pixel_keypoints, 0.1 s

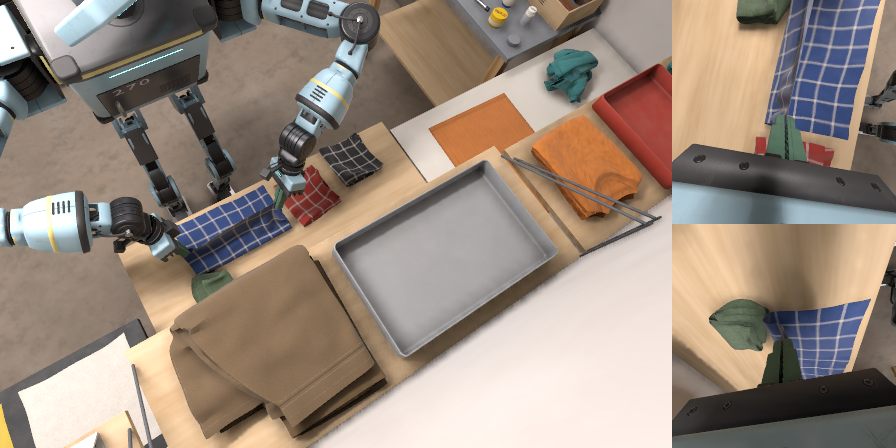R -397 70 1147, 29 40 87, -54 -68 50, 2. L -159 -57 1219, -31 70 64, -54 -68 49, 2. Base. Camera 1988, 10 -35 -93

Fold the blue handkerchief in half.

R315498516346531513344526510 L446407513437458509440461511 B500500500
